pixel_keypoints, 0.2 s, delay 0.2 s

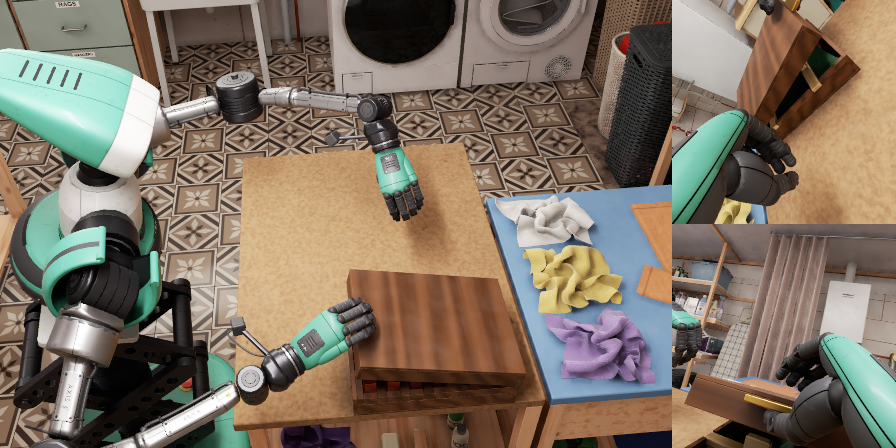R 31 164 1277, 61 -14 78, 56 -63 -55, 35, tips 15 22 124, 21 71 125, 4 72 125, -13 71 122, -28 74 109. L 132 -25 1495, 28 71 65, -11 -65 75, 4, tips 15 -38 125, 21 -56 125, 4 -56 125, -12 -57 121, -27 -59 109. Base. Camera 1171, -4 -72 -70

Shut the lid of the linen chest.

R472667509506652506522629509t500502501i500500500m500500500r500500500l500500500 L548417500560475502562488498t500500500i500500500m500500500r500500500l500500500 B500500500
